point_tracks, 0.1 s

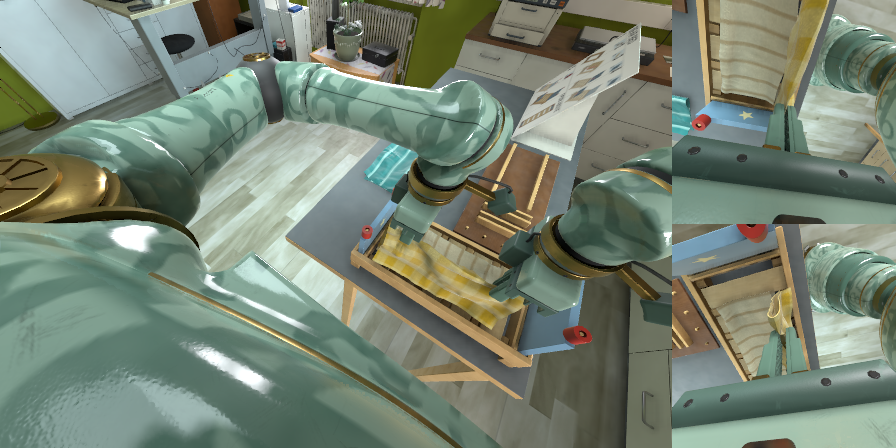R 257 102 368, 0 56 83, -60 66 -45, 7. L 128 20 420, 0 56 83, -59 67 -45, 2. Base. Head 37 56. Camera 545, 0 -56 -83
0: (562.0, 253.2, 0.269)
1: (502.9, 281.8, 0.375)
2: (497.9, 295.5, 0.362)
10: (429.9, 187.7, 0.321)
11: (404.4, 238.5, 0.415)
12: (410.1, 229.8, 0.425)
base: (0.000, 0.000, 0.000)
head: (0.649, 0.981)

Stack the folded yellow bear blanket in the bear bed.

0: (551.9, 253.7, 0.288)
1: (498.2, 281.0, 0.393)
2: (493.6, 293.3, 0.382)
10: (429.1, 191.8, 0.340)
11: (404.2, 239.7, 0.434)
12: (410.0, 230.9, 0.445)
